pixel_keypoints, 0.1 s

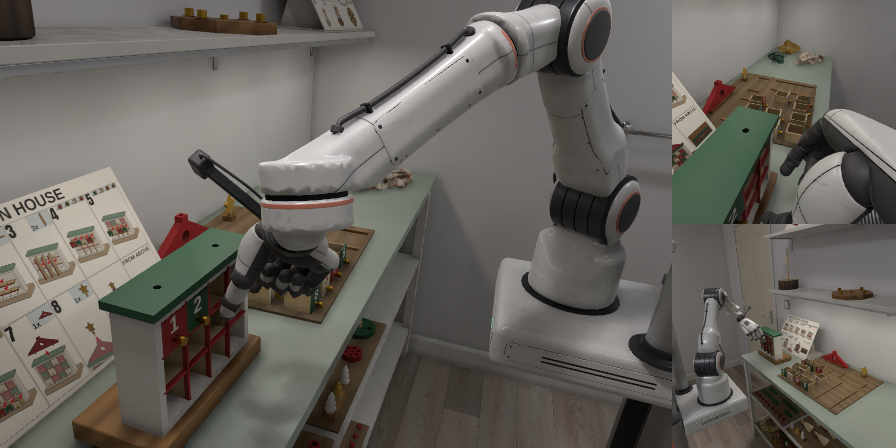R -128 99 725, -50 72 47, 34 -34 88, 33, tips 21 29 177, 21 104 178, 9 61 105, -14 57 94, -30 56 84. Base. Camera 1427, 7 -92 -38

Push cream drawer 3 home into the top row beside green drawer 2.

R466503558421603556436581548t500500499i500499500m500501499r500500499l500500500 B500500500
